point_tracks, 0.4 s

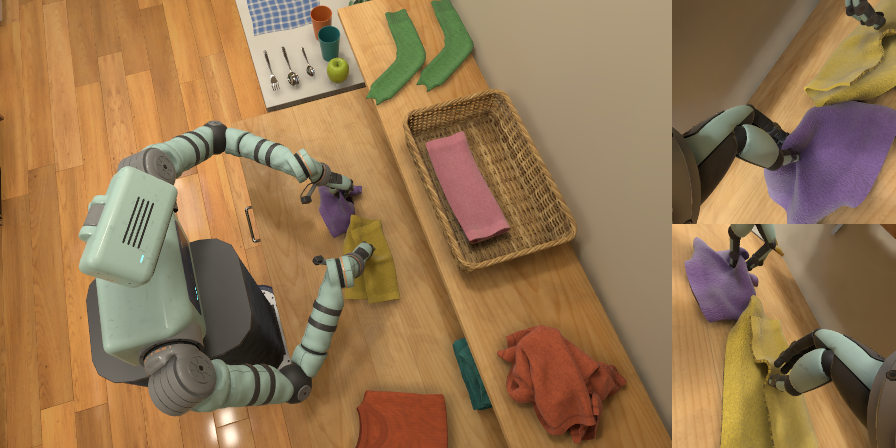R 73 98 1341, 7 34 94, 62 -75 23, 12, tips 13 27 104, 18 52 105, 3 52 105. L 20 -85 1423, 8 38 92, -99 10 4, 3, tips 13 -27 105, 18 -43 106, 4 -43 106. Base. Camera 2130, -4 -38 -93
0: (360.0, 245.3, 1.228)
1: (357.5, 262.5, 1.337)
2: (364.4, 253.8, 1.344)
3: (0.013, 0.027, 0.104)
4: (0.018, 0.052, 0.105)
5: (0.003, 0.052, 0.105)
10: (339.0, 175.3, 1.312)
11: (337.9, 194.7, 1.423)
12: (345.6, 193.9, 1.422)
13: (0.013, -0.027, 0.105)
14: (0.018, -0.043, 0.106)
15: (0.004, -0.043, 0.106)
base: (0.000, 0.000, 0.000)

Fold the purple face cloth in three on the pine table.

0: (352.8, 250.4, 1.241)
1: (350.8, 267.0, 1.350)
2: (357.6, 258.5, 1.357)
3: (0.012, 0.027, 0.104)
4: (0.018, 0.051, 0.105)
5: (0.003, 0.051, 0.106)
10: (339.1, 175.3, 1.312)
11: (338.4, 194.6, 1.423)
12: (345.1, 193.9, 1.422)
13: (0.018, -0.063, 0.086)
14: (0.015, -0.019, 0.093)
15: (0.004, -0.030, 0.098)
